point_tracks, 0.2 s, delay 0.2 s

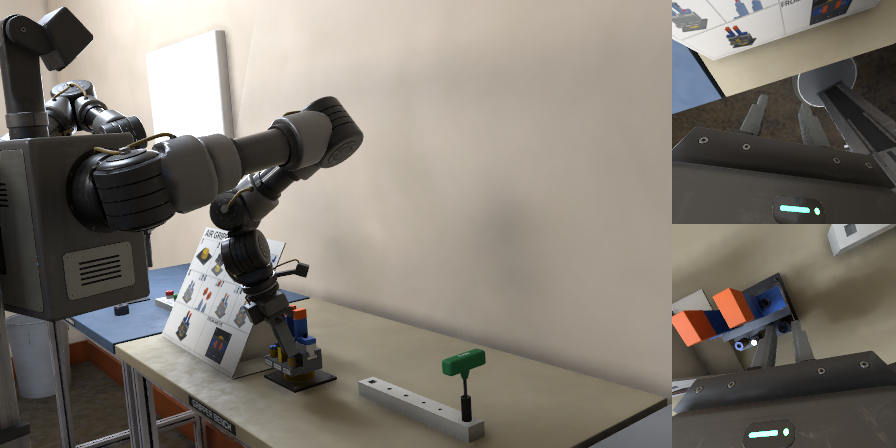R -92 239 1354, 36 89 26, 41 10 -91, 22. L -426 90 1560, 7 99 14, 9 13 -99, 44. Base. Camera 500, -7 -99 -14
0: (263.4, 292.4, 1.323)
1: (283.8, 343.4, 1.373)
2: (291.2, 348.9, 1.335)
10: (138.6, 210.0, 1.543)
11: (141.7, 265.9, 1.528)
12: (146.9, 260.6, 1.591)
base: (0.000, 0.000, 0.000)

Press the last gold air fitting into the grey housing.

0: (274.7, 263.4, 1.282)
1: (290.9, 317.8, 1.337)
2: (302.0, 324.5, 1.286)
10: (138.6, 210.0, 1.543)
11: (141.6, 265.9, 1.528)
12: (146.8, 260.6, 1.591)
